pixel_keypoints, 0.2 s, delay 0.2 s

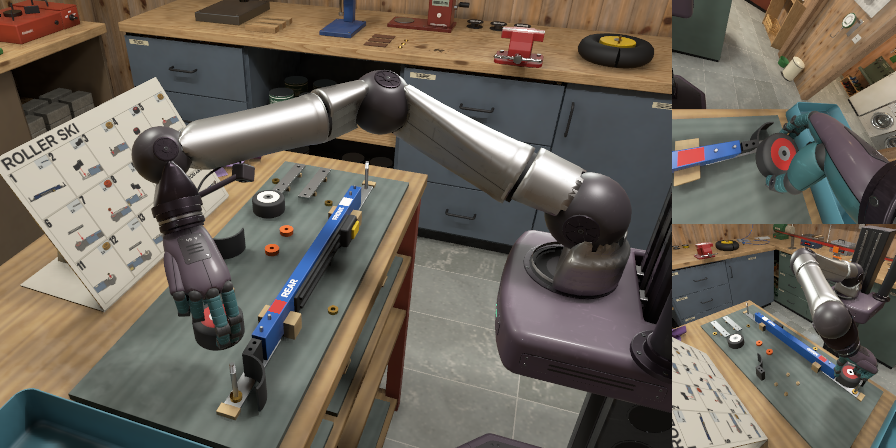R -164 133 791, -1 83 55, 48 49 -73, 63, tips 15 7 125, 24 85 126, 6 85 125, -10 40 58, -21 40 52. Base. Camera 676, 1 -83 -55

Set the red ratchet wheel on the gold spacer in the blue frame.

R383565443384650442402698453t501517499i499492500m500491499r500501499l500501498
